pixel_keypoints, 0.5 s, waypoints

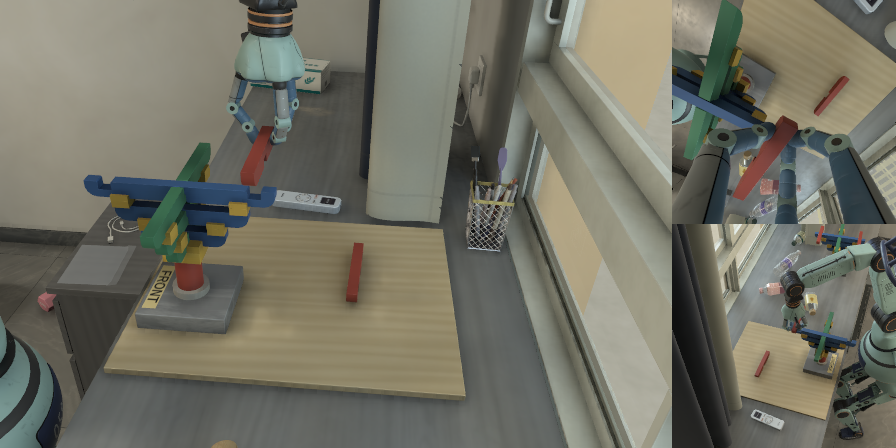R -98 -128 880, -7 86 50, 99 10 -4, 10, tips 0 -19 145, 6 9 141, -5 9 141. Base. Camera 1466, 3 -84 -54

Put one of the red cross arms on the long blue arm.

R429262513414380513442385513t500531480i476480476m525480476
